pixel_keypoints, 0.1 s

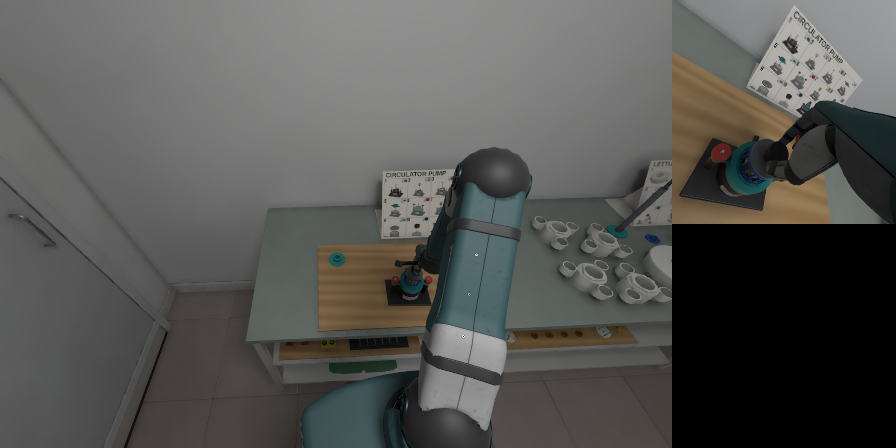R 274 151 962, 0 68 73, 29 -70 65, 14, tips 16 26 124, 16 66 125, 7 45 76. Camera 1739, 0 -68 -73

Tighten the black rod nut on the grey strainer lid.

R587532499578572496579556503t501496500i498505500m500500499
